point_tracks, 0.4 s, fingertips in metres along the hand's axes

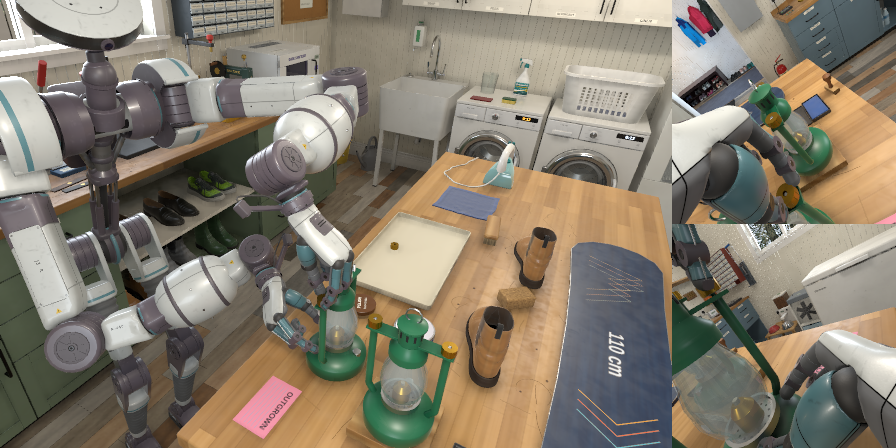R -44 250 995, 80 60 0, -34 46 -82, 32, tips 28 22 153, 26 94 155, 9 54 91. L -24 132 846, -4 86 51, -87 -27 40, 0, tips 8 -44 154, 36 -72 155, 9 -55 87. Base. Camera 772, 4 -86 -50
0: (272.4, 302.8, 0.995)
1: (319.8, 327.6, 1.016)
2: (310.9, 343.1, 0.974)
3 thumb: (0.028, 0.022, 0.153)
4 index: (0.026, 0.094, 0.155)
5 middle: (0.009, 0.054, 0.091)
10: (323.6, 239.4, 0.785)
11: (317.6, 291.0, 0.850)
12: (326.7, 294.5, 0.842)
13 thumb: (0.008, -0.044, 0.154)
14 index: (0.036, -0.072, 0.155)
15 middle: (0.009, -0.055, 0.087)
base: (0.000, 0.000, 0.000)

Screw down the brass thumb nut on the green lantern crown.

0: (273.6, 307.4, 0.999)
1: (320.2, 332.3, 1.023)
2: (311.3, 348.3, 0.980)
3 thumb: (0.021, 0.022, 0.153)
4 index: (0.022, 0.095, 0.155)
5 middle: (0.009, 0.054, 0.090)
10: (325.5, 241.3, 0.785)
11: (318.7, 292.5, 0.851)
12: (328.7, 296.4, 0.842)
13 thumb: (0.005, -0.041, 0.153)
14 index: (0.040, -0.076, 0.155)
